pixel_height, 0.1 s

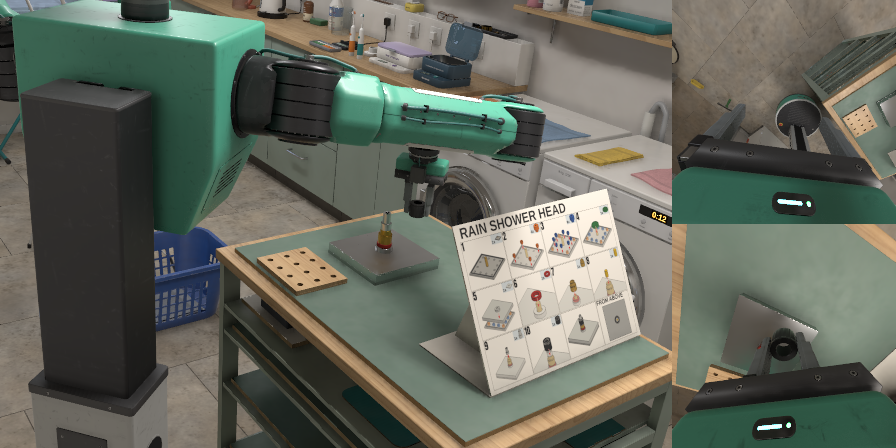R 236 705 1694, 1 100 0, 94 0 -33, 35. L -407 431 1857, 0 100 0, 96 0 -27, 110. Base. Camera 837, 3 41 91, 100 -7 0

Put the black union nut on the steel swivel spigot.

R401199159500486501494 L145051406500500500500 B500500500
